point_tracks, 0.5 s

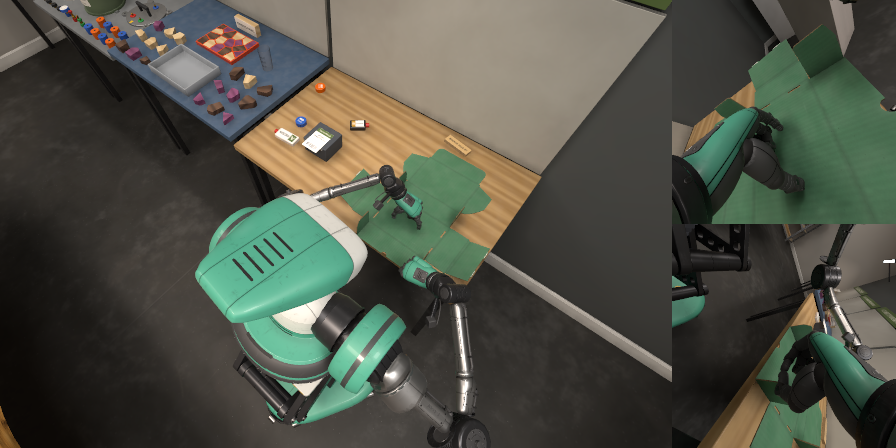R 249 157 1101, 20 3 98, -89 -41 19, 0, tips 18 38 107, 19 52 108, 6 44 75, -10 41 66, -22 39 60. L 261 -8 1259, 5 48 87, -86 -42 28, 58, tips 15 4 124, 15 -94 125, 6 -44 74, -10 -40 66, -21 -39 59. Base. Camera 1124, -4 -48 -88
0: (413.1, 276.3, 0.984)
1: (415.1, 273.1, 1.099)
2: (409.3, 270.3, 1.103)
3: (0.018, 0.038, 0.107)
4: (0.019, 0.052, 0.108)
5: (0.006, 0.044, 0.075)
6: (-0.010, 0.041, 0.066)
7: (-0.022, 0.039, 0.060)
10: (410.5, 203.5, 1.154)
11: (396.1, 216.5, 1.270)
12: (415.6, 225.3, 1.248)
13: (0.015, 0.004, 0.124)
14: (0.015, -0.094, 0.125)
15: (0.006, -0.044, 0.074)
16: (-0.010, -0.040, 0.066)
17: (-0.021, -0.039, 0.059)
base: (0.000, 0.000, 0.000)

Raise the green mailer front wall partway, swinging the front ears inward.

0: (412.2, 279.8, 1.022)
1: (413.0, 274.8, 1.139)
2: (407.2, 272.7, 1.142)
3: (0.018, 0.042, 0.105)
4: (0.019, 0.049, 0.107)
5: (0.006, 0.044, 0.072)
6: (-0.010, 0.041, 0.063)
7: (-0.021, 0.039, 0.057)
10: (409.8, 204.6, 1.164)
11: (395.5, 217.6, 1.280)
12: (414.5, 226.2, 1.259)
13: (0.015, 0.001, 0.124)
14: (0.016, -0.097, 0.125)
16: (-0.010, -0.040, 0.065)
